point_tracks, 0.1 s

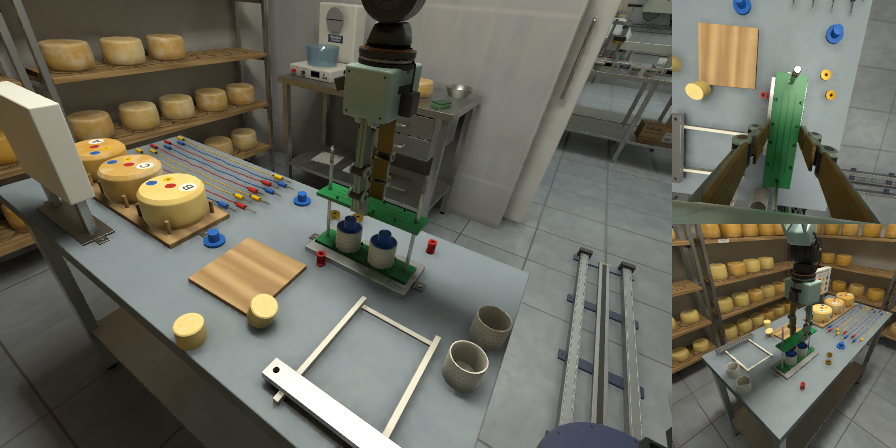R 66 -57 672, -6 83 56, 57 -43 70, 57. Base. Camera 496, 6 -82 -56
0: (375.7, 135.8, 0.605)
1: (358.1, 201.9, 0.645)
2: (377.5, 187.4, 0.699)
base: (0.000, 0.000, 0.000)

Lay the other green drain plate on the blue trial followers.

0: (374.1, 151.2, 0.621)
1: (357.6, 213.9, 0.664)
2: (374.9, 200.2, 0.713)
